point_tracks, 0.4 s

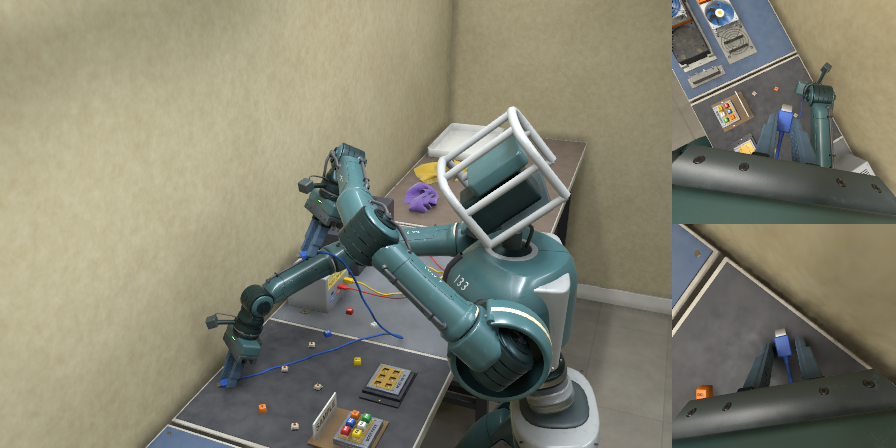R -255 367 1687, -35 91 23, -44 -37 82, 32. L -57 54 1529, -40 90 19, -43 -37 82, 19. Base. Camera 1066, -3 -90 -43
0: (243.8, 333.3, 1.659)
1: (231.2, 383.5, 1.666)
2: (224.3, 371.4, 1.708)
10: (330.8, 197.7, 1.506)
11: (305.0, 244.5, 1.545)
12: (312.2, 251.6, 1.513)
base: (0.000, 0.000, 0.000)

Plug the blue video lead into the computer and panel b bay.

0: (243.8, 333.3, 1.659)
1: (229.0, 379.7, 1.679)
2: (226.4, 375.0, 1.695)
10: (330.8, 197.6, 1.506)
11: (306.7, 246.1, 1.537)
12: (310.5, 249.8, 1.521)
